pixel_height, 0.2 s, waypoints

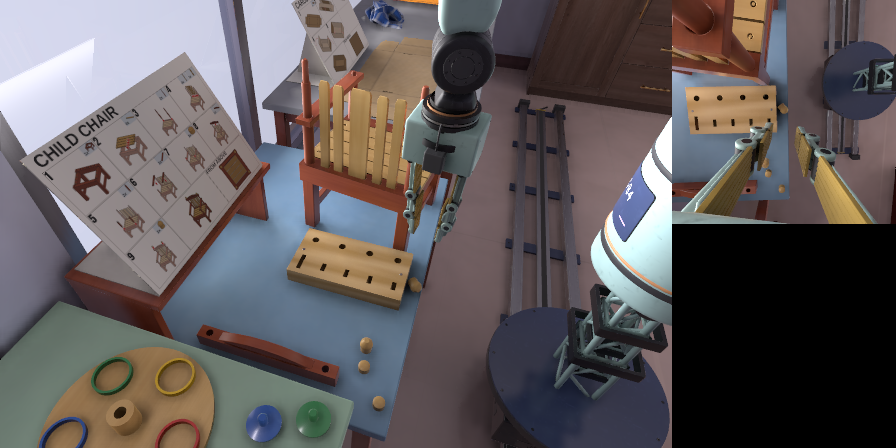R 185 576 596, 2 100 1, 88 -1 -47, 41. Base. Camera 819, 0 70 72, 100 0 0

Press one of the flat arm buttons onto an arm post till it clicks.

R398265178499500502500 B500500500
